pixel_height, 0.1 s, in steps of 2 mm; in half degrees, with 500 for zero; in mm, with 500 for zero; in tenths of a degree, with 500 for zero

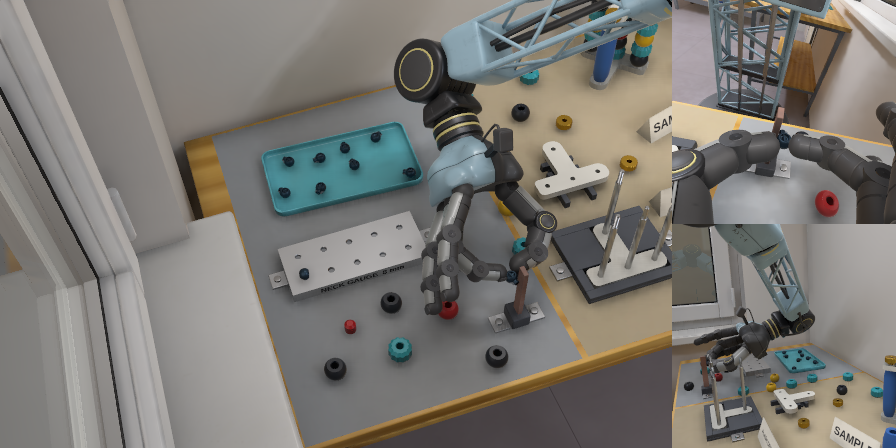R 145 852 586, 26 37 -89, -92 -17 -34, 7, tips 0 -16 158, 30 95 176, 0 14 161, -30 95 176. Base. Camera 1715, -6 78 62, 100 8 0

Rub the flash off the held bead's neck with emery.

R509283420500500500493t500509494i500501500m500483490r500500500 B500500500
